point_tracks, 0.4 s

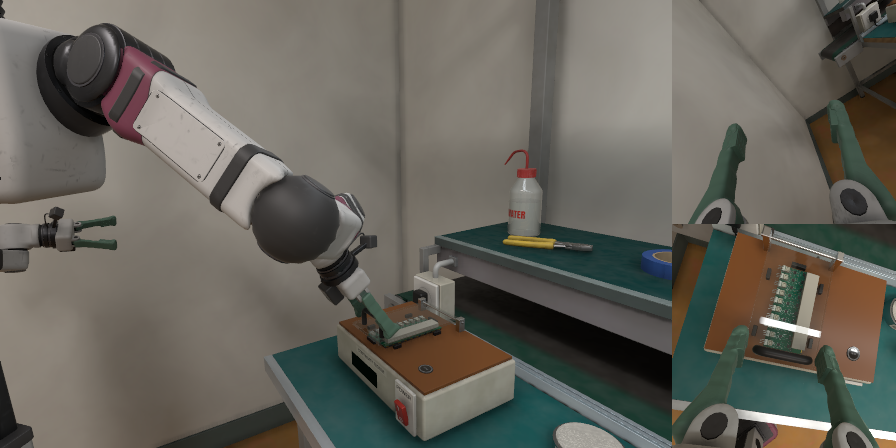R 69 170 725, 51 75 42, 45 18 -87, 84. L -609 23 1081, 88 -4 47, 41 55 -72, 100. Camera 458, -5 -97 -22
0: (339.6, 270.4, 0.675)
1: (358.8, 306.4, 0.770)
2: (389.5, 328.2, 0.679)
10: (57.1, 233.9, 1.024)
11: (110.8, 244.5, 1.037)
12: (110.5, 219.4, 1.124)

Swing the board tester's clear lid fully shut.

0: (336.5, 255.1, 0.667)
1: (354.3, 292.0, 0.769)
2: (389.7, 315.5, 0.664)
10: (57.2, 233.9, 1.024)
11: (110.9, 244.5, 1.037)
12: (110.6, 219.4, 1.124)
